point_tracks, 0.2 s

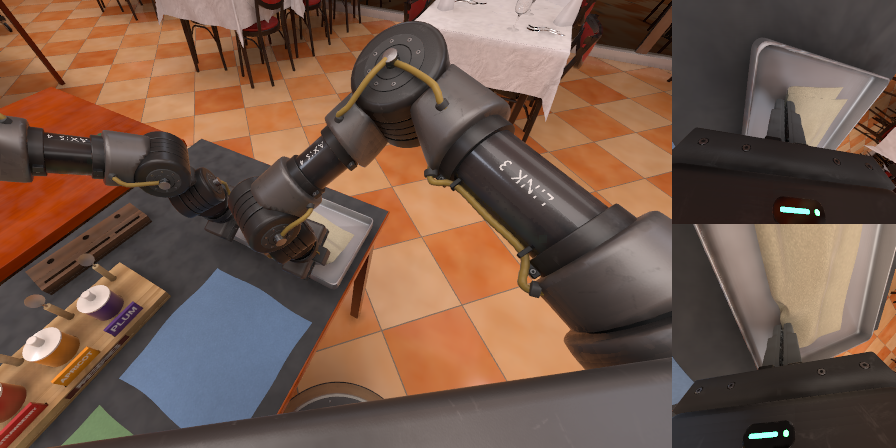R -43 80 647, 17 30 94, 39 -89 21, 2. L -217 6 705, 18 30 94, 40 -89 21, 2. Base. Head -7 53. Camera 585, 0 -61 -80
0: (301.8, 245.7, 0.534)
1: (314.6, 261.6, 0.644)
2: (318.5, 252.8, 0.649)
10: (223.0, 208.7, 0.592)
11: (251.5, 221.5, 0.707)
12: (247.4, 229.3, 0.702)
base: (0.000, 0.000, 0.000)
head: (-0.121, 0.919)

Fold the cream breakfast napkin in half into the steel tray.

0: (303.0, 241.9, 0.531)
1: (315.6, 258.7, 0.641)
2: (319.7, 249.6, 0.646)
10: (223.2, 205.2, 0.589)
11: (251.8, 218.4, 0.703)
12: (247.6, 226.6, 0.698)
